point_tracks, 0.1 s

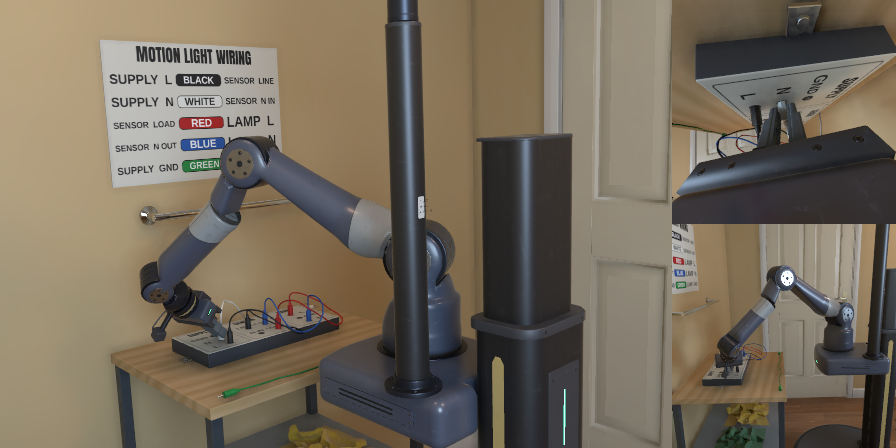R -271 248 1564, 45 57 69, -83 -3 56, 13. Base. Camera 516, -4 -99 -15
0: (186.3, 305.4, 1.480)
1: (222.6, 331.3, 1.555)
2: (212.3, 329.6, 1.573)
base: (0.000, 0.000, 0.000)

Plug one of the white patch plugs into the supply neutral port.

0: (187.3, 305.2, 1.481)
1: (225.3, 331.8, 1.552)
2: (211.2, 329.5, 1.577)
